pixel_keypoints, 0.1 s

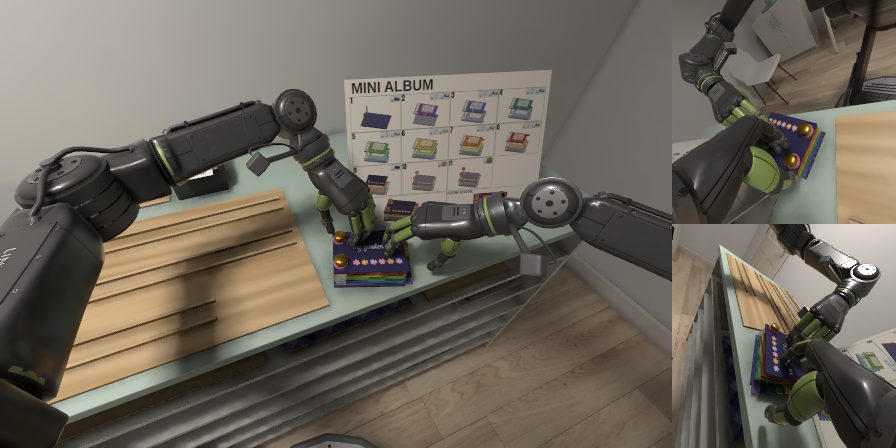R 137 58 530, -25 60 76, -92 -38 0, 67, tips 15 6 124, 24 88 125, 6 88 125, -10 40 66, -21 39 59. L 10 17 548, 1 70 72, -82 -40 40, 33, tips 15 -23 125, 21 -70 126, 4 -71 125, -13 -72 122, -28 -73 109. Base. Head 6 46. Camera 1270, 0 -70 -72

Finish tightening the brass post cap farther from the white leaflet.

R605497529592569518556549524t500500500i500500500m500484501r500500500l500500500 L505434498489509486519514511t500500500i500500500m500499501r500500500l500500500 B500500500
